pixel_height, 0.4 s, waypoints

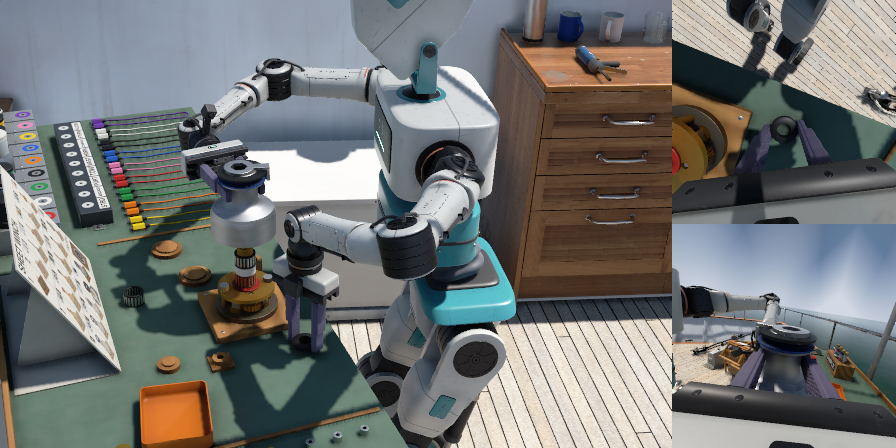R -162 827 1566, 49 3 -87, -87 0 -49, 58. L -39 1095 1457, 1 100 0, 77 -1 -63, 49. Base. Camera 1116, 1 50 87, 100 -2 0

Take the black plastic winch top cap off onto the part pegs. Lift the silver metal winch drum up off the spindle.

R241163315499501499490 L305340013500500500517 B500500500
